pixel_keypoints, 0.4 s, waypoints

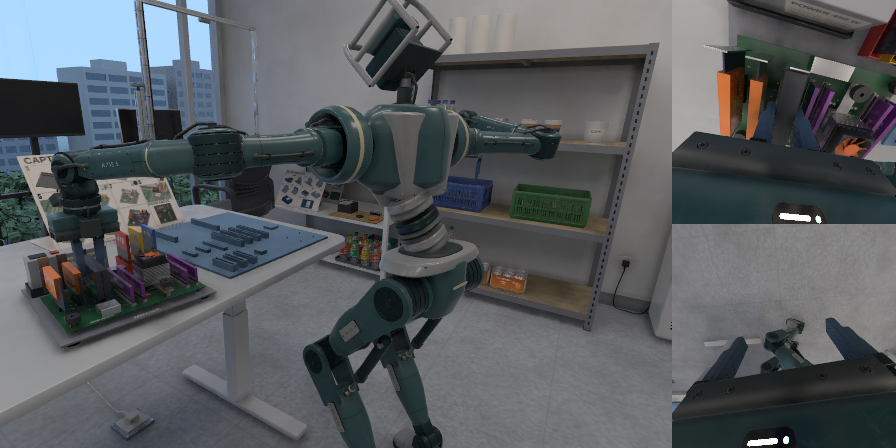R 470 -183 1472, -4 96 28, 91 15 -38, 110. L -505 90 800, -3 96 29, 67 -19 72, 23. Base. Camera 413, 3 -96 -28

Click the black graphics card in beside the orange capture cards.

R626379500 L248479501272557507241569494
